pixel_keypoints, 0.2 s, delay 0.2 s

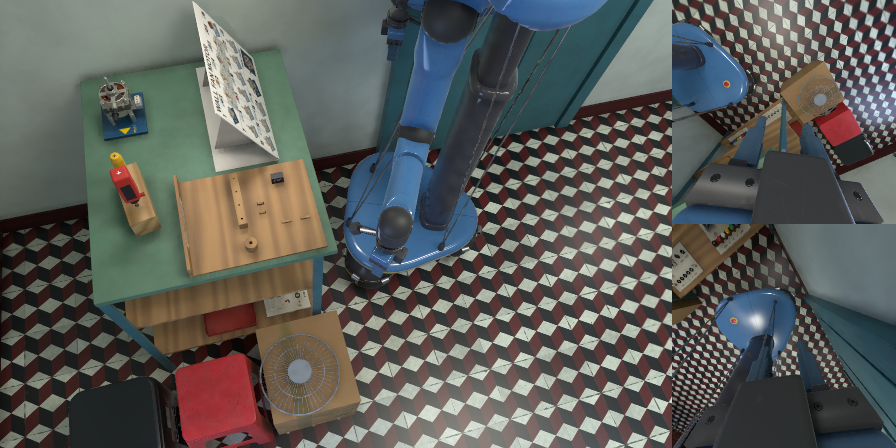R 183 -562 1741, -5 46 89, 13 -88 46, 37. L 121 100 1369, -4 46 89, -54 74 -40, 50. Base. Camera 1356, 4 -46 -89

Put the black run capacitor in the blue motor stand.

R560199500 L552527500539573500553541500 B498491362
